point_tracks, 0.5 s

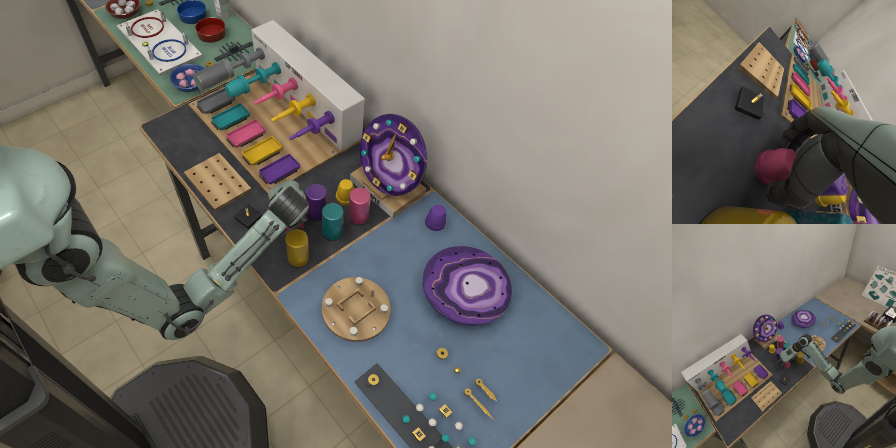R -116 -15 1428, 22 48 85, -38 -76 53, 59, tips 19 17 148, 31 95 150, 8 95 150, -13 48 79. Base. Camera 1210, 1 -57 -82
0: (277.5, 194.0, 1.326)
1: (296.7, 228.8, 1.408)
2: (286.7, 206.3, 1.449)
3: (0.019, 0.017, 0.148)
4: (0.031, 0.095, 0.150)
5: (0.008, 0.095, 0.150)
6: (-0.013, 0.048, 0.079)
base: (0.000, 0.000, 0.000)

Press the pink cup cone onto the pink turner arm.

0: (277.6, 195.8, 1.332)
1: (296.1, 228.7, 1.416)
2: (287.5, 209.3, 1.452)
3: (0.019, 0.024, 0.148)
4: (0.031, 0.088, 0.150)
5: (0.008, 0.089, 0.150)
6: (-0.013, 0.049, 0.079)
